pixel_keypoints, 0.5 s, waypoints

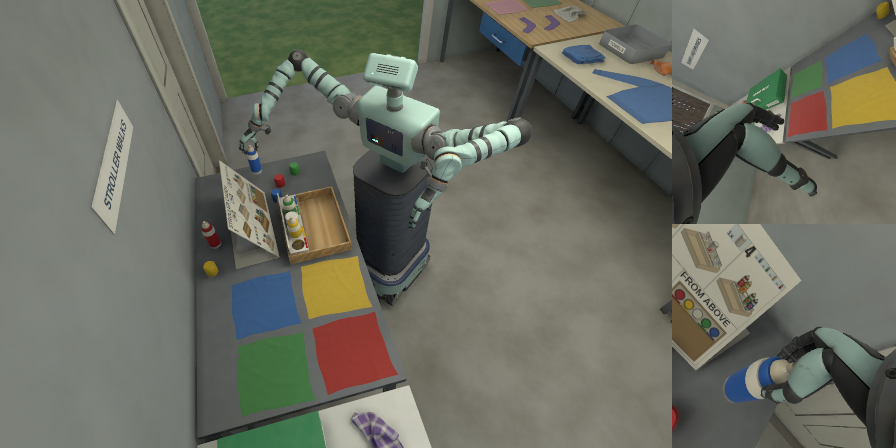R -411 -351 1809, 5 64 77, -92 32 -20, 37, tips 13 10 104, 18 60 105, 4 59 105. L 277 -23 1241, 7 63 77, 65 -61 44, 81, tips 13 10 103, 18 -89 104, 3 -90 105. Base. Camera 1356, -7 -64 -77

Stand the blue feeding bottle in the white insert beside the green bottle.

R425359482435388482426392483t502529493i499481494m500490496 L587450500 B500500500
